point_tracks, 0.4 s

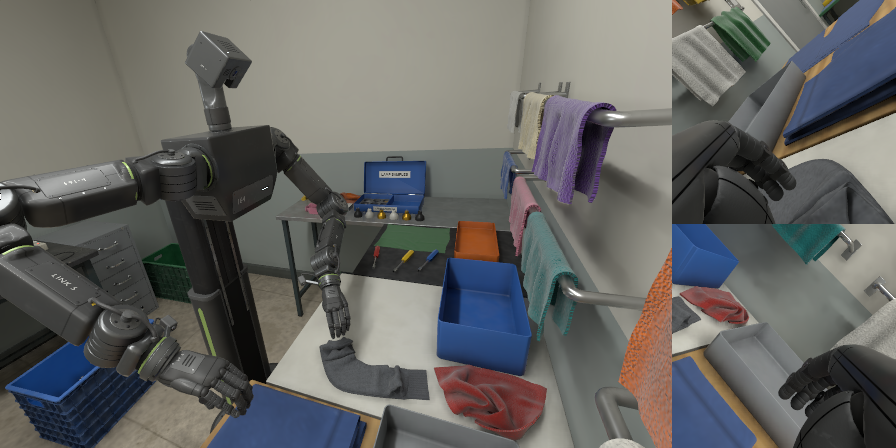R -179 292 513, 34 88 32, 93 -27 -24, 60, tips 12 3 104, 17 76 105, 3 76 105, -11 77 102, -24 77 91. L -7 289 836, 14 99 5, -13 -3 99, 30, tips 13 -18 104, 17 -61 106, 4 -61 105, -11 -61 102, -23 -63 92. Base. Camera 1447, -9 -92 -38
0: (191.6, 344.5, 0.474)
1: (207.3, 402.2, 0.523)
2: (248.1, 395.7, 0.503)
3: (0.012, 0.003, 0.104)
4: (0.017, 0.076, 0.105)
5: (0.003, 0.076, 0.105)
6: (-0.011, 0.077, 0.102)
7: (-0.024, 0.077, 0.091)
10: (326.1, 286.4, 0.829)
11: (331.4, 326.4, 0.861)
12: (333.7, 333.4, 0.811)
13: (0.013, -0.018, 0.104)
14: (0.017, -0.061, 0.106)
15: (0.004, -0.061, 0.105)
16: (-0.011, -0.061, 0.102)
17: (-0.023, -0.063, 0.092)
base: (0.000, 0.000, 0.000)

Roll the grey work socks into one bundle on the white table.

0: (191.7, 344.5, 0.474)
1: (207.5, 402.2, 0.523)
2: (248.2, 395.7, 0.503)
4: (0.017, 0.075, 0.105)
6: (-0.011, 0.076, 0.102)
7: (-0.023, 0.077, 0.091)
10: (324.0, 279.3, 0.863)
11: (329.9, 320.1, 0.882)
12: (331.8, 324.7, 0.832)
15: (0.003, -0.061, 0.105)
16: (-0.011, -0.062, 0.102)
17: (-0.023, -0.063, 0.091)
